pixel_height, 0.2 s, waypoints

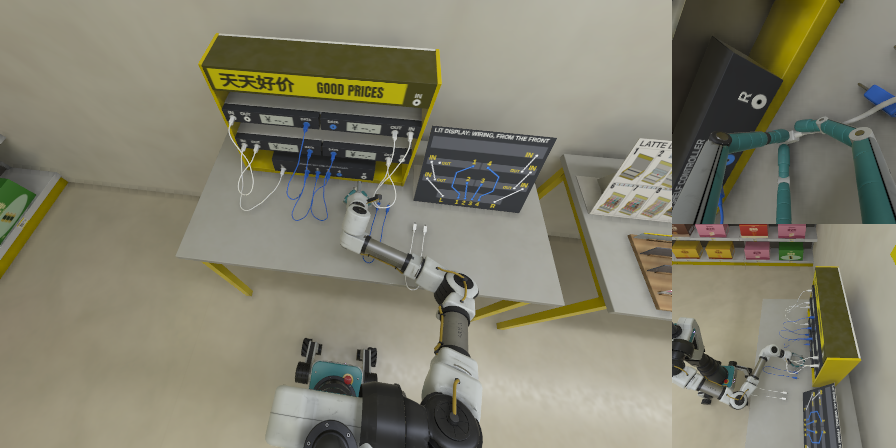R 90 941 642, 10 59 80, -7 81 -59, 16, tips 0 1 197, 18 11 200, -17 10 200. Base. Camera 960, 0 89 46, 100 0 0

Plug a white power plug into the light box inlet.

R357189016500526500499t500503498i493501498m500500500 B500500500
